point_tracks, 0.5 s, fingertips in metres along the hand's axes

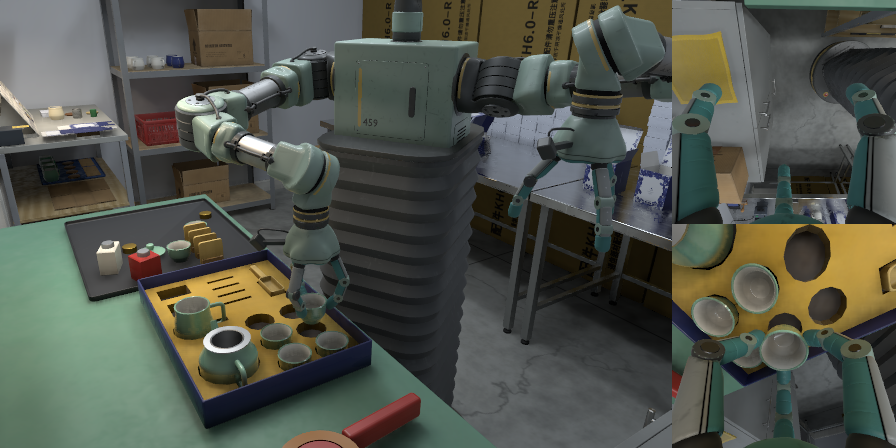R -42 137 922, -1 93 38, 48 -33 81, 47, tips 0 -32 146, 28 16 146, -26 15 146. L 343 -8 755, 0 93 38, -88 -18 43, 142, tips 0 82 147, 71 -41 147, -71 -41 147. Base. Camera 1456, 0 -93 -38
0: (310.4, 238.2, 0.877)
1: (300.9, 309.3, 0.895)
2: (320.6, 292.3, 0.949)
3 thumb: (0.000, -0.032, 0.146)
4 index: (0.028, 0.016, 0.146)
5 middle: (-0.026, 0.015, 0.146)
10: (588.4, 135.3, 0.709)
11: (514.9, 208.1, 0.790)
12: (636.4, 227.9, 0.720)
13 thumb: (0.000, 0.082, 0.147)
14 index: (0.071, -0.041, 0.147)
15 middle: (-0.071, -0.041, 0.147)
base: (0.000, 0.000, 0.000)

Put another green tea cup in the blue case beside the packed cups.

0: (308.9, 238.2, 0.878)
1: (301.8, 307.3, 0.902)
2: (317.2, 294.0, 0.944)
3 thumb: (0.000, -0.022, 0.143)
4 index: (0.016, 0.008, 0.142)
5 middle: (-0.015, 0.008, 0.142)
10: (588.3, 135.4, 0.710)
11: (514.8, 208.2, 0.790)
12: (636.4, 227.9, 0.720)
